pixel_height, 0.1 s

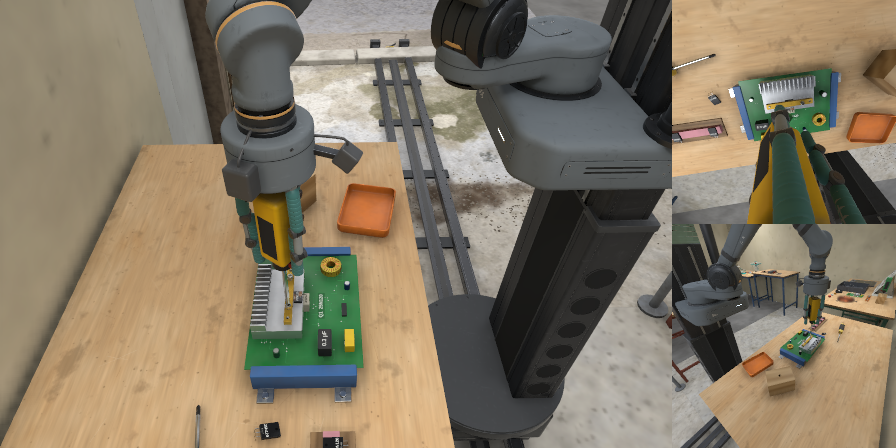R -72 479 454, 1 100 -1, -59 2 81, 51. Base. Camera 657, 0 69 73, 100 0 0

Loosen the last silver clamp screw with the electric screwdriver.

R283252172501500500491
